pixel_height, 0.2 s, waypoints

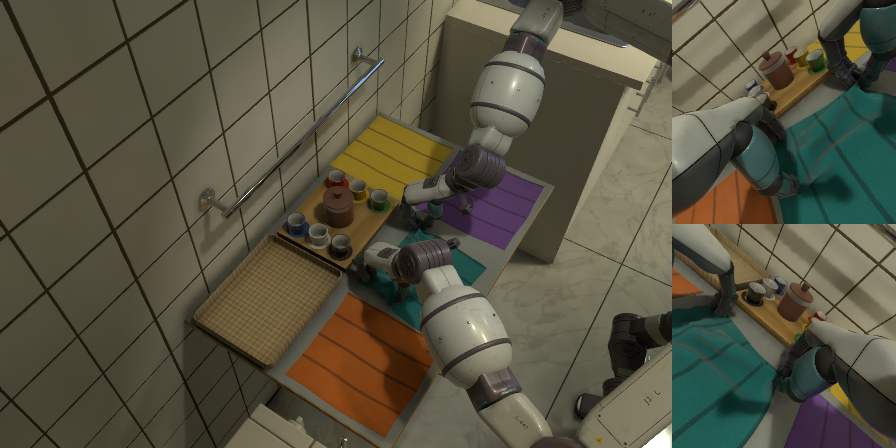R 179 1253 1007, 0 100 -1, -93 1 38, 0, tips 22 49 152, 30 69 154, 6 68 153. L 83 1258 835, 0 100 0, 71 0 -70, 71, tips 21 -11 153, 30 -101 154, 6 -102 154. Base. Camera 1278, -2 78 63, 100 2 0

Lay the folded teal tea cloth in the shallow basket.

R419223025t500507497i500493497m500498499 L383283018500500499504t501499501i500500500m500495501 B500500500
